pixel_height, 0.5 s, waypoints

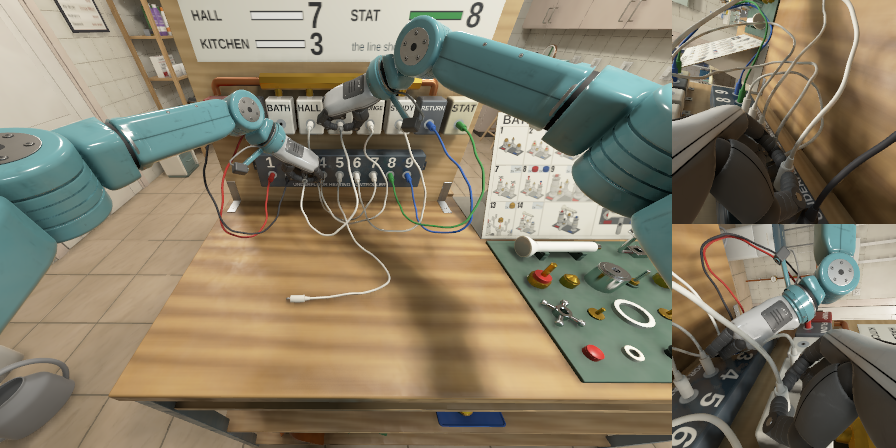R 8 172 521, -8 74 67, -100 -8 -3, 3, tips 18 34 106, 19 58 108, 6 46 62. L -79 304 519, -2 87 49, -100 -6 6, 2, tips 18 -34 107, 18 -57 108, 6 -46 62. Base. Head 0 41. Camera 412, 0 66 75, 100 0 0

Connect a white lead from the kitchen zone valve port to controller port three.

R339127239500500500497t501522487i504480486m500500500 L305178108510500500498t502477485i505521485m500500500 B500500500
